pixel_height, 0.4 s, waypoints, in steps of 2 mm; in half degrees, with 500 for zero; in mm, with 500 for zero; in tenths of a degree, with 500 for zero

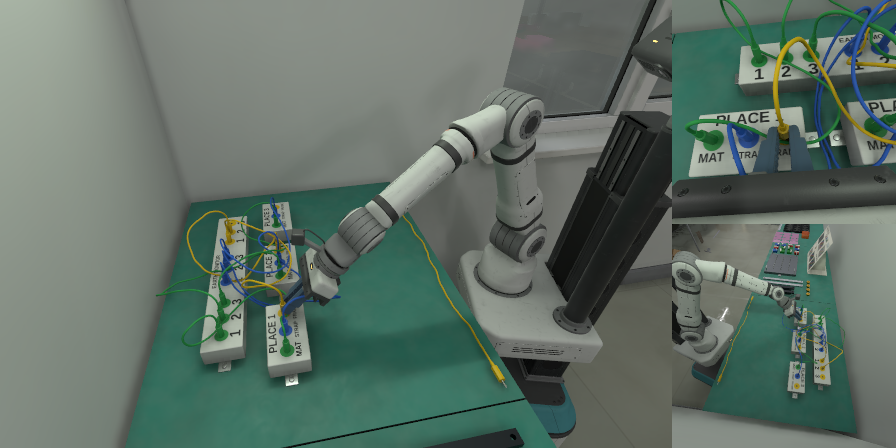R -107 560 496, -66 74 -13, -18 1 98, 11. Base. Camera 1424, -1 59 81, 100 1 0

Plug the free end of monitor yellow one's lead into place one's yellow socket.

R287303432500500499510
